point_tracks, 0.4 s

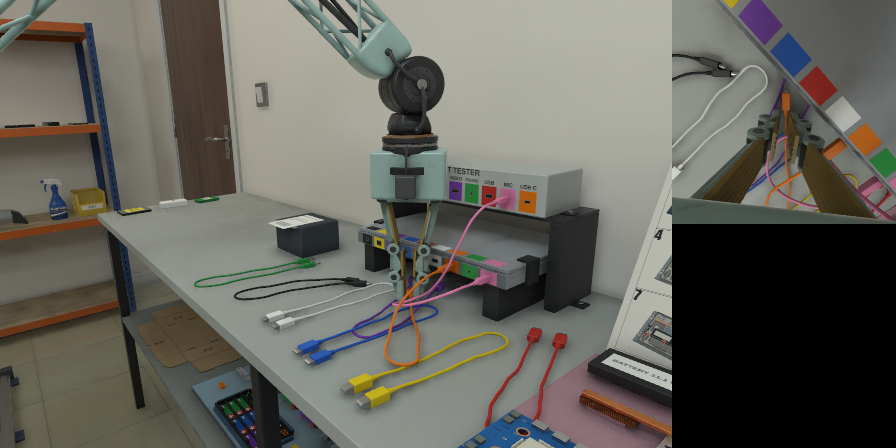R 129 111 810, 4 97 25, 96 3 -27, 13. Camera 343, -4 -97 -25
0: (408.6, 219.7, 0.780)
1: (398.8, 285.4, 0.814)
2: (417.8, 286.7, 0.805)

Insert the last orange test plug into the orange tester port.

0: (408.1, 223.7, 0.782)
1: (398.5, 289.0, 0.816)
2: (417.4, 290.3, 0.807)
